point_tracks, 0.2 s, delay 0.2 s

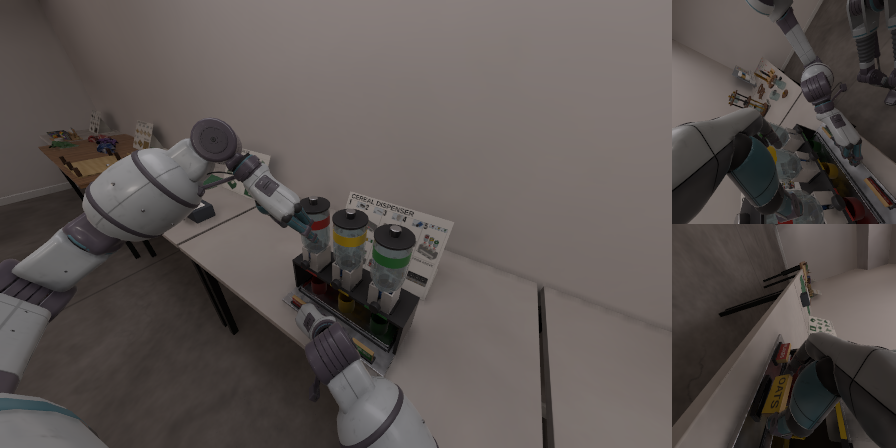R -32 293 678, 35 34 88, -79 -40 47, 44, tips 21 12 153, 22 97 155, 9 55 79. L -97 15 560, 28 55 79, -79 -34 52, 60, tips 21 -3 153, 21 -112 155, 9 -54 92. Base. Camera 688, 0 -83 -56
0: (306.2, 321.8, 0.573)
1: (332.7, 326.3, 0.663)
2: (316.6, 313.7, 0.693)
3: (0.021, 0.012, 0.153)
4: (0.022, 0.097, 0.155)
5: (0.009, 0.055, 0.079)
10: (272.6, 198.2, 0.466)
11: (285.6, 223.5, 0.581)
12: (307.9, 234.8, 0.540)
13: (0.021, -0.003, 0.153)
14: (0.021, -0.112, 0.155)
15: (0.009, -0.054, 0.092)
base: (0.000, 0.000, 0.000)

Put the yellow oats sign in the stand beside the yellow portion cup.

0: (307.1, 321.8, 0.582)
1: (331.5, 324.7, 0.675)
2: (319.6, 315.2, 0.698)
3: (0.022, 0.028, 0.152)
4: (0.023, 0.082, 0.153)
5: (0.009, 0.055, 0.080)
10: (272.6, 198.2, 0.466)
11: (285.5, 223.5, 0.581)
12: (308.0, 234.8, 0.539)
15: (0.009, -0.054, 0.093)
